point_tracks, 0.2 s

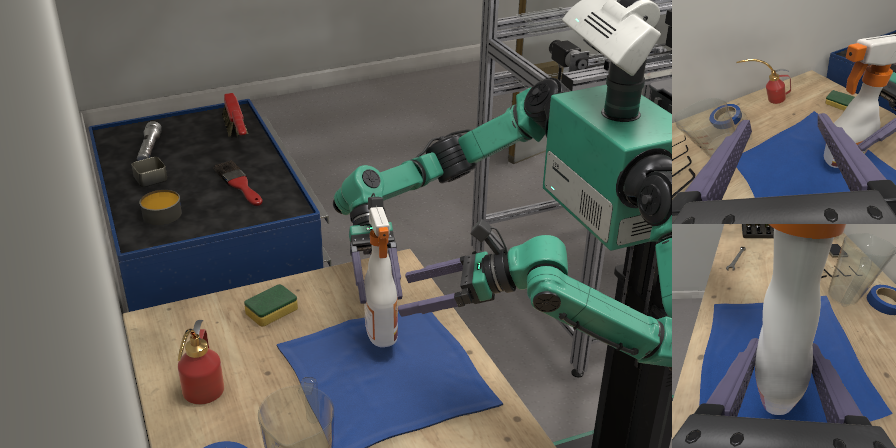R 84 132 1662, 13 91 -40, -99 11 -8, 56. L 123 114 1476, -89 24 38, 20 -55 81, 80. Camera 1138, -4 -84 -54
0: (370.3, 235.0, 1.710)
1: (399.6, 291.3, 1.665)
2: (359.6, 295.8, 1.659)
10: (478.0, 276.0, 1.430)
11: (412.9, 273.9, 1.516)
12: (405.0, 310.7, 1.435)

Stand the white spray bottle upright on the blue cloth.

0: (373.6, 250.1, 1.666)
1: (393.6, 310.7, 1.615)
2: (356.7, 311.5, 1.618)
10: (475.4, 277.7, 1.431)
11: (410.4, 275.9, 1.517)
12: (402.3, 312.2, 1.435)
